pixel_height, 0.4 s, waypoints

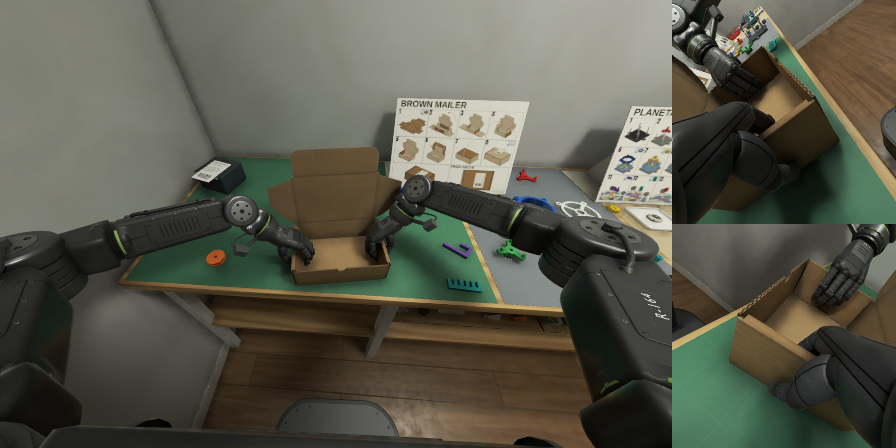R 121 509 351, 7 97 -25, -99 4 -12, 4, tips 14 32 104, 17 48 105, 4 49 105, -10 49 101, -23 48 92. L -102 501 327, 6 99 -10, -100 5 -8, 21, tips 13 -29 102, 17 -62 105, 3 -63 105, -10 -65 102, -23 -60 92. Base. Head 2 47. Camera 527, 0 73 68, 100 0 0

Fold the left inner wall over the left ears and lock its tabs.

R380258010496501500496t503522490i500489495m500494498r500499499l501498499 L295261026500501507481t501486495i500520495m500511498r500505499l500501500 B500500500
